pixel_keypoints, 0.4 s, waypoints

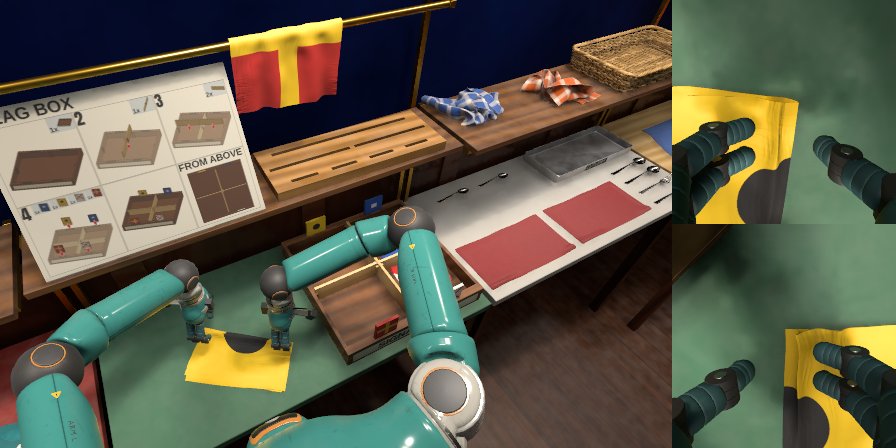R -128 273 1076, -2 64 77, -10 76 -64, 42, tips 0 -30 145, 12 29 147, -12 29 146. L -329 257 1087, -1 62 78, 9 -78 62, 42, tips 0 30 146, 12 -29 147, -12 -29 147. Base. Camera 1795, 2 -70 -71

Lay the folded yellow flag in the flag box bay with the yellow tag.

R442614464441636466449672462t500500500i500500500m500500500 L347657396357674406361714398t500500500i500500500m500500500 B500500500
